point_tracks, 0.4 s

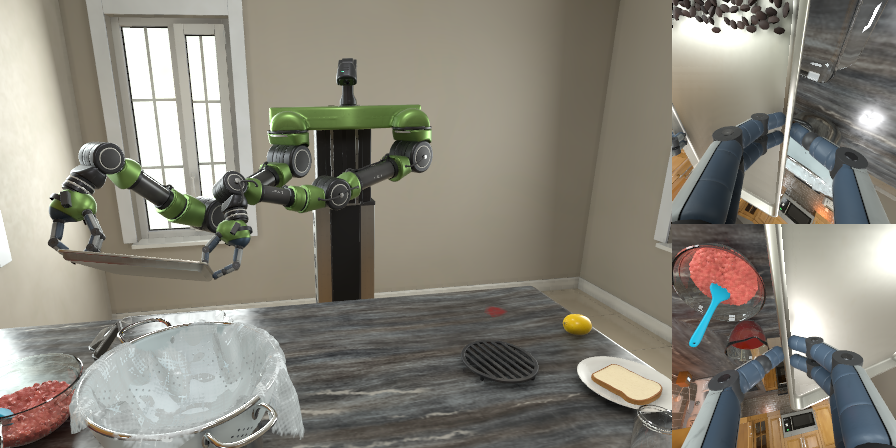R -541 68 900, 28 91 -29, 95 -21 25, 3, tips 0 -8 144, 12 13 146, -12 13 146. L -313 119 1079, -39 82 -42, 88 47 11, 3, tips 0 14 144, 12 -7 146, -12 -7 146. Camera 633, -2 -96 -27
0: (71.7, 203.8, 0.935)
1: (71.5, 256.6, 0.897)
2: (83.6, 254.0, 0.903)
3: (0.000, -0.008, 0.144)
4: (0.012, 0.013, 0.146)
5: (-0.012, 0.013, 0.146)
10: (233.9, 230.8, 1.129)
11: (215.0, 272.4, 1.080)
12: (206.6, 268.2, 1.078)
13: (0.000, 0.014, 0.144)
14: (0.012, -0.007, 0.146)
15: (-0.012, -0.007, 0.146)

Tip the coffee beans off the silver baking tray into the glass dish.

0: (76.5, 223.0, 0.948)
1: (77.4, 275.7, 0.910)
2: (87.7, 273.4, 0.915)
3: (0.000, 0.012, 0.133)
4: (0.012, -0.001, 0.140)
5: (-0.012, -0.001, 0.141)
10: (234.6, 245.1, 1.139)
11: (215.1, 286.6, 1.090)
12: (207.8, 283.0, 1.088)
13: (0.000, -0.006, 0.134)
14: (0.012, 0.007, 0.139)
15: (-0.012, 0.005, 0.140)
